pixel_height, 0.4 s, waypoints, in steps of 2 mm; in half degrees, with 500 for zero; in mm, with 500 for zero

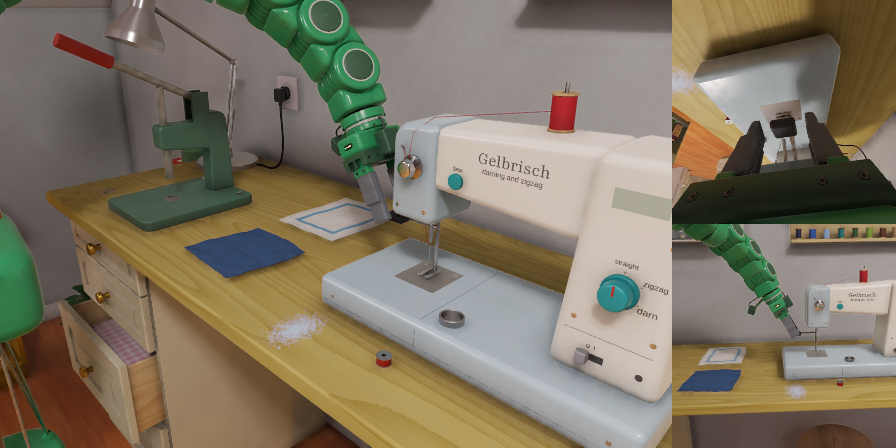R 89 286 765, 33 87 -37, 73 1 68, 52. Camera 1217, 0 38 93, 100 0 0

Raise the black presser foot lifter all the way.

R397218459500500500500
